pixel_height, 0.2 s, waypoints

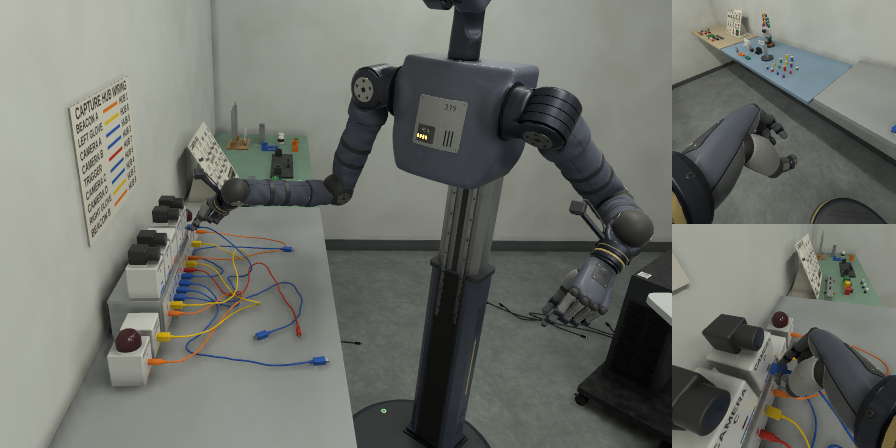R -379 638 1420, -61 79 -4, -7 -1 100, 1, tips 15 35 124, 15 60 126, 6 40 64, -10 37 59, -21 38 54. L 424 535 852, -49 85 19, 36 0 93, 17, tips 15 -24 124, 15 -69 126, 6 -43 74, -9 -40 66, -21 -39 60. Base. Camera 776, 2 40 92, 100 -5 0

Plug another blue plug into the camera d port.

R192224137500500500499t506538479i509458475m500500500r500500499l501500500 L546314241500500500501t500500500i500500500m500500500r500500500l501500499 B500500501
